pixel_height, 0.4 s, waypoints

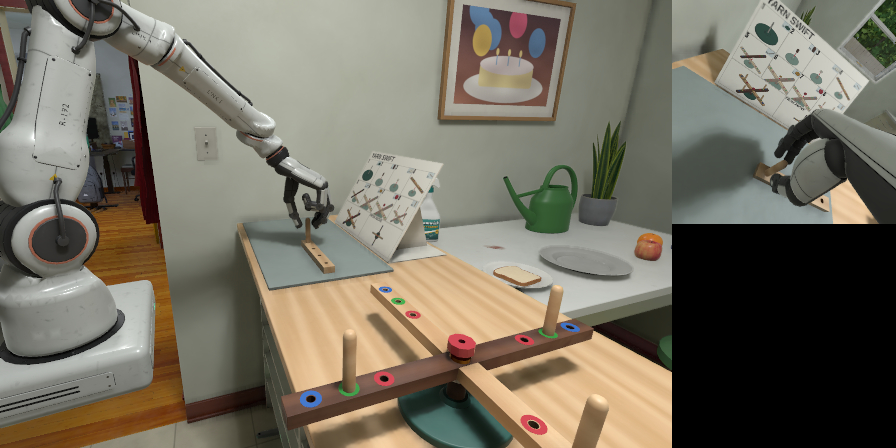R -81 276 970, 0 100 0, 96 0 26, 28, tips 21 42 176, 34 91 178, 9 91 178, -14 57 94, -30 56 84. Base. Camera 367, 0 28 96, 100 -1 0

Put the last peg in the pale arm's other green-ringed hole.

R306220091500500500489t500505500i499491500m500493500r500500500l500500500 B500500500
